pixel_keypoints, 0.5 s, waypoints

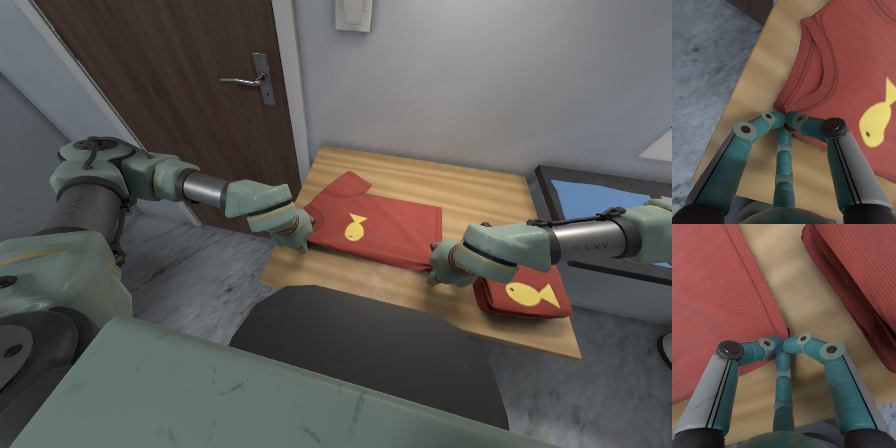R 245 106 579, 9 28 96, 30 91 -29, 2, tips 0 -10 143, 7 3 142, -8 4 142. L -89 36 628, 9 27 96, 68 -72 14, 2, tips 0 10 146, 5 -4 148, -9 -5 146. Base. Camera 1350, 0 -59 -81

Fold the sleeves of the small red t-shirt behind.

R621555494600562493603570496t500501496i496498495m505498494 L451501496469514497460527494t500496493i490507487m511506489 B500500500
